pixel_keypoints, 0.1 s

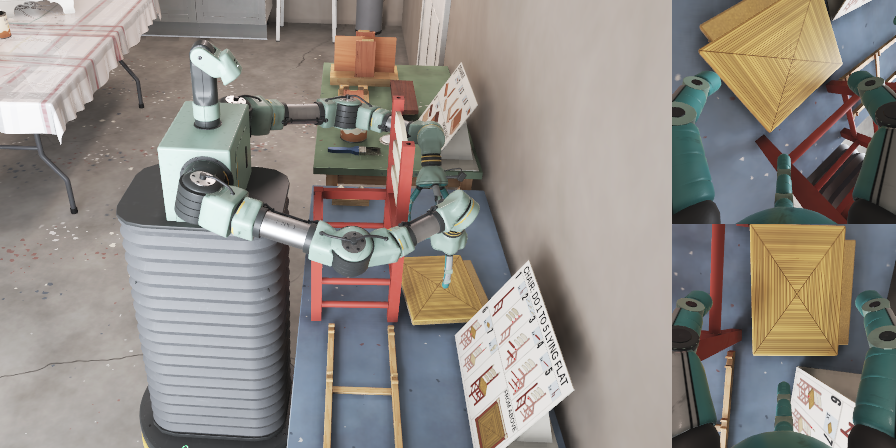R 275 83 1767, -5 49 87, 91 38 -16, 142, tips 0 -82 146, 71 41 146, -71 41 146. L 283 -20 1959, 2 100 -1, 10 -2 -99, 133, tips 0 75 146, 64 -37 147, -65 -37 147. Base. Camera 1244, 2 -83 -56

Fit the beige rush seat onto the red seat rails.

R610526509573540509630575509t500500500i500500500m500500500 L593440508601499508588500508t500500500i500500500m500500500 B500500500
